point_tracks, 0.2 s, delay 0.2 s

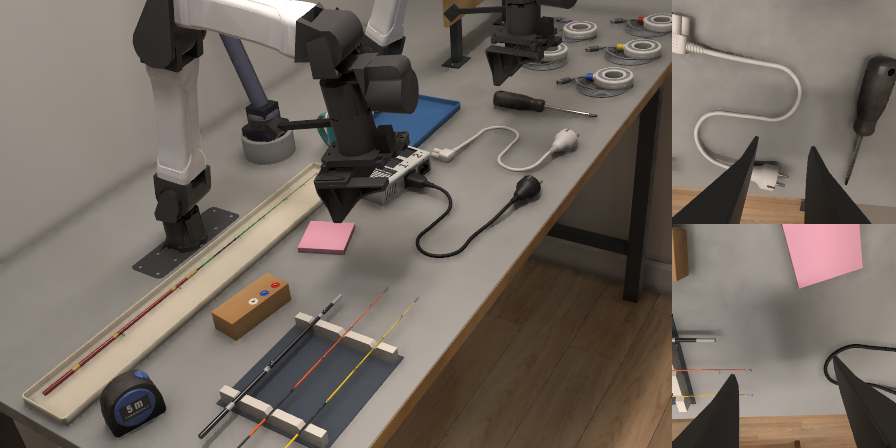R 13 -34 1189, 25 80 54, 33 -59 73, 75. L 300 -268 1486, 15 83 54, 62 -51 60, 40. Camera 1555, -12 -83 -55
0: (323.0, 126.9, 1.124)
1: (333.1, 218.8, 1.154)
2: (354.6, 180.9, 1.224)
10: (499.2, 9.4, 1.420)
11: (510.0, 67.4, 1.504)
12: (493.5, 80.8, 1.467)

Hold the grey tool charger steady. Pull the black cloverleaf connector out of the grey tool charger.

0: (316.6, 116.0, 1.180)
1: (351.2, 196.4, 1.216)
2: (346.6, 159.3, 1.289)
10: (465.8, 29.7, 1.386)
11: (481.0, 90.0, 1.463)
12: (462.0, 102.9, 1.427)
